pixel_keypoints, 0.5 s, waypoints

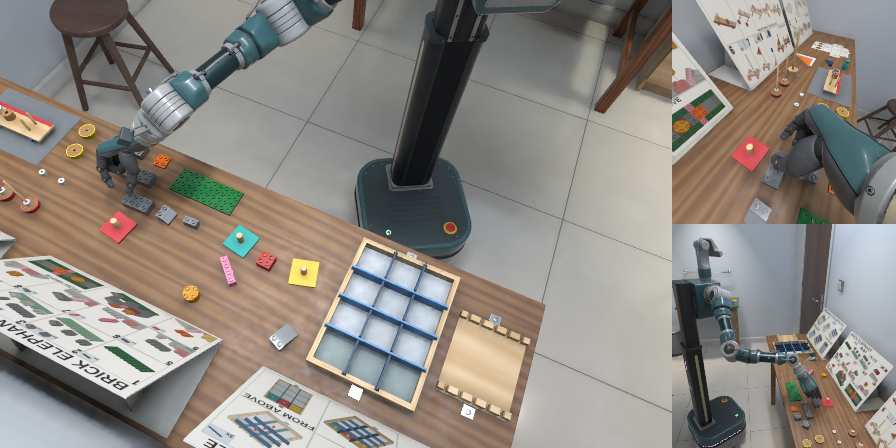R -458 -82 961, -19 81 55, -95 -30 11, 15, tips 15 26 124, 15 68 125, 6 43 74, -10 40 66, -22 39 60. Base. Camera 901, 3 -46 -89

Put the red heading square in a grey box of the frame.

R276392500287470500274465499t500501500i500499500m500500500r500500499l500500500
